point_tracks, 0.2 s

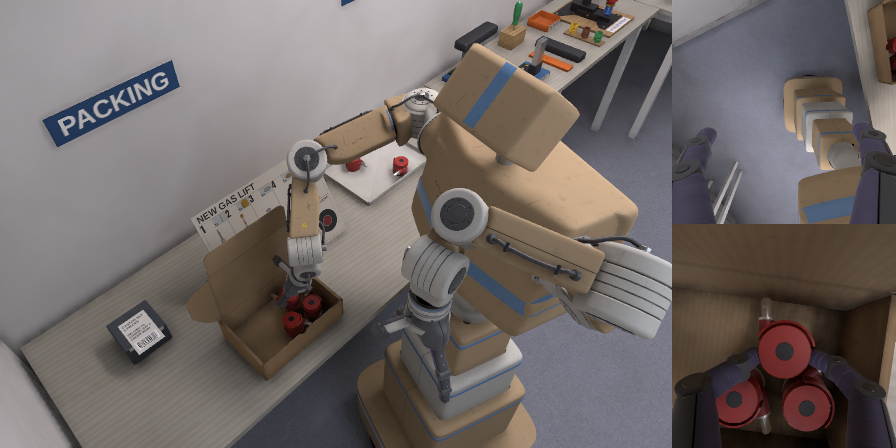R -123 201 1457, -22 47 86, 65 -59 49, 42, tips 0 -29 146, 0 29 146. L 136 213 853, 4 67 74, -41 -67 62, 126, tips 0 75 146, 0 -74 147. Base. Camera 1276, -4 -67 -74
0: (297.7, 279.2, 1.354)
1: (282.9, 302.9, 1.442)
2: (298.3, 288.3, 1.472)
3: (0.000, -0.029, 0.146)
4: (0.000, 0.029, 0.146)
10: (425.9, 314.5, 0.764)
11: (397.2, 319.2, 0.898)
12: (443.4, 393.5, 0.808)
13: (0.000, 0.075, 0.146)
14: (0.000, -0.074, 0.147)
base: (0.000, 0.000, 0.000)

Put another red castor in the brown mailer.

0: (298.2, 281.7, 1.363)
1: (285.1, 303.4, 1.454)
2: (296.7, 292.4, 1.477)
3: (0.000, -0.007, 0.139)
4: (0.000, -0.003, 0.134)
10: (425.9, 314.5, 0.764)
11: (397.3, 319.3, 0.899)
12: (443.5, 393.6, 0.808)
